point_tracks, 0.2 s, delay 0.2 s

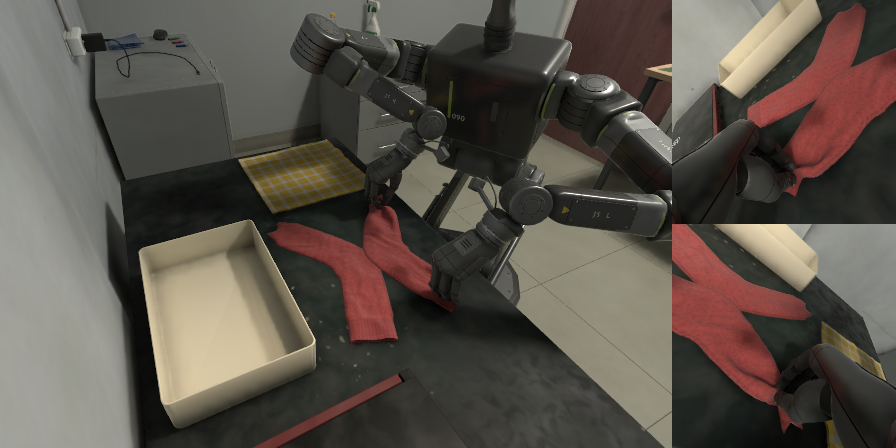R 116 -53 985, -2 78 62, -95 18 -25, 0, tips 15 45 123, 20 58 124, 5 52 125, -12 52 122, -28 53 109. L 212 123 768, -1 78 63, 95 -19 26, 0, tips 15 -38 125, 21 -52 126, 4 -51 125, -12 -47 122, -28 -49 109. Base. Camera 592, 1 -78 -62
0: (385.7, 160.0, 0.911)
1: (384.8, 201.4, 0.988)
2: (377.5, 202.8, 0.983)
3: (0.015, 0.045, 0.123)
4: (0.020, 0.058, 0.124)
5: (0.005, 0.052, 0.125)
6: (-0.012, 0.052, 0.122)
7: (-0.028, 0.053, 0.109)
10: (455.6, 239.6, 0.693)
11: (447.5, 284.5, 0.771)
12: (438.5, 286.9, 0.766)
13: (0.015, -0.038, 0.125)
14: (0.021, -0.052, 0.126)
15: (0.004, -0.051, 0.125)
16: (-0.012, -0.047, 0.122)
17: (-0.028, -0.049, 0.109)
base: (0.000, 0.000, 0.000)

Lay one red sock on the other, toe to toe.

0: (375.5, 137.5, 0.865)
1: (375.1, 182.5, 0.943)
2: (367.8, 184.3, 0.936)
3: (0.022, 0.083, 0.097)
4: (0.019, 0.037, 0.115)
5: (0.005, 0.040, 0.118)
6: (-0.012, 0.051, 0.122)
7: (-0.028, 0.052, 0.109)
10: (456.8, 210.9, 0.655)
11: (447.7, 261.0, 0.733)
12: (439.0, 264.1, 0.727)
13: (0.022, -0.083, 0.097)
14: (0.018, -0.025, 0.112)
15: (0.005, -0.038, 0.118)
